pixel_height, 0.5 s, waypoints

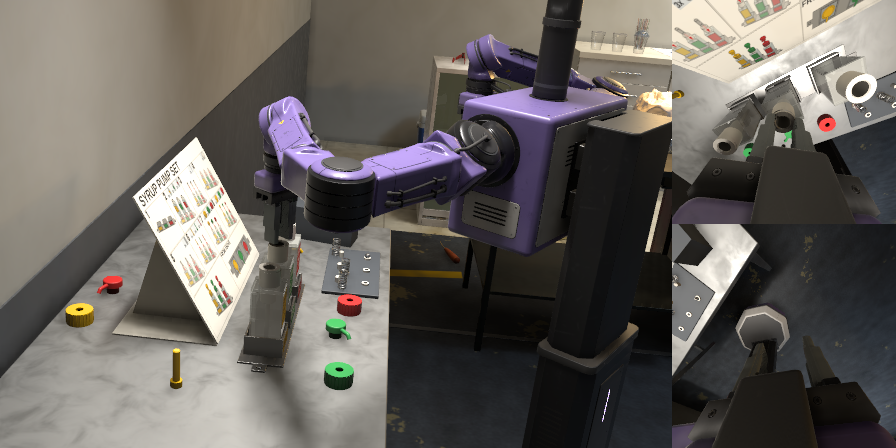R 358 442 1799, 0 100 0, 66 0 75, 52. L -65 527 1343, 0 100 0, 66 0 75, 26. Base. Camera 705, 3 35 94, 100 -8 0

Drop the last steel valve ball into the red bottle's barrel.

R471143263 L314208195500506500500 B500500500
